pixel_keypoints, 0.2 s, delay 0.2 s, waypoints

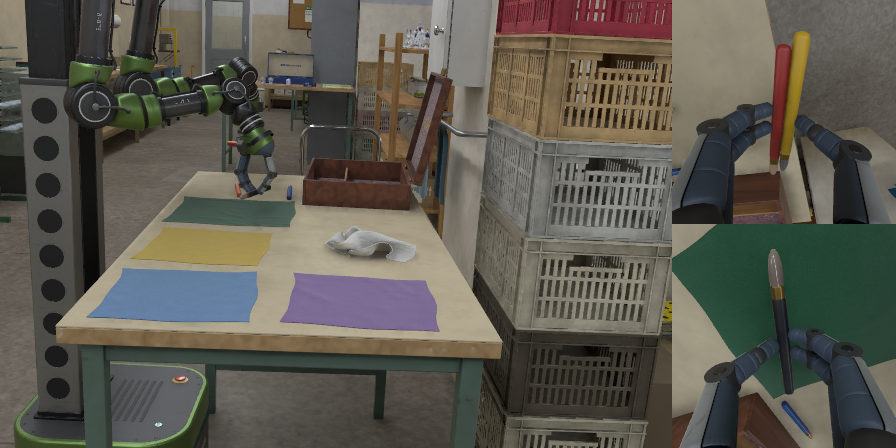R -203 -91 1839, -5 97 24, -94 -13 32, 10, tips 0 -14 145, 12 13 146, -12 13 146. L -279 -264 2352, -5 97 25, 27 -23 94, 23, tips 0 20 145, 12 -20 146, -12 -20 146. Base. Camera 1286, 5 -97 -25

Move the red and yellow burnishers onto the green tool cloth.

R418376498421447500413446497t500508497i500494498m500495498 L414321500415376497412378503t500491497i500507498m500508498 B500500500
